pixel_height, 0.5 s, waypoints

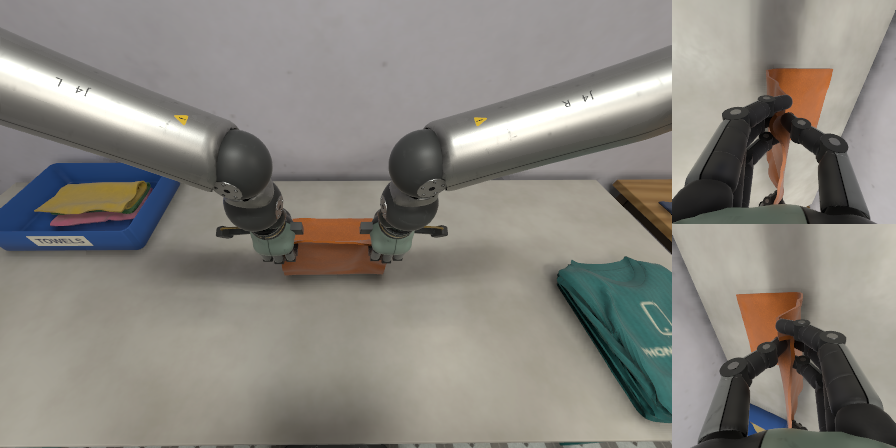R 101 475 368, 0 91 41, 0 41 -91, 1, tips 0 -5 142, 23 0 143, 0 14 148, -23 3 144. L -113 472 363, -1 92 40, -1 -40 92, 0, tips 0 5 143, 23 0 144, 0 -13 148, -23 -1 144. Base. Head 0 48. Camera 665, 0 74 67, 100 0 0

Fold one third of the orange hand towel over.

R381278136496500500499t500509496i500500501m500488496r500498499 L283280139497500500500t500491495i500500500m500512496r500501499 B500500500
